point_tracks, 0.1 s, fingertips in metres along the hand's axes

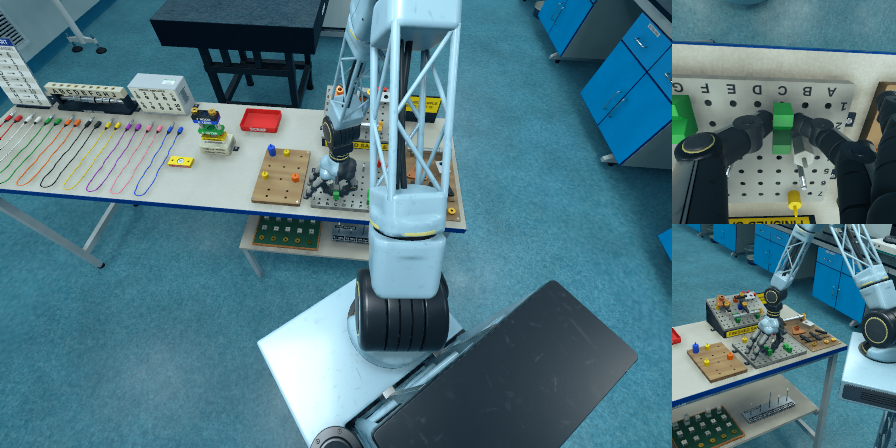R 0 -113 1034, -5 52 85, -99 -12 1, 14, tips 0 -21 175, 30 100 175, 0 16 177, -30 95 176. Camera 875, 0 -53 -85
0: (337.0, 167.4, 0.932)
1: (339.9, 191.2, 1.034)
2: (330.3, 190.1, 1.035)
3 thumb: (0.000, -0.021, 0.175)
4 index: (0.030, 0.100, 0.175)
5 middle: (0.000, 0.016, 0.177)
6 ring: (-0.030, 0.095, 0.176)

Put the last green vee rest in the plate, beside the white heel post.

0: (336.9, 168.5, 0.936)
1: (337.8, 191.7, 1.038)
2: (332.2, 191.1, 1.039)
3 thumb: (0.000, -0.004, 0.168)
4 index: (0.030, 0.099, 0.175)
5 middle: (0.000, -0.011, 0.164)
6 ring: (-0.030, 0.096, 0.176)
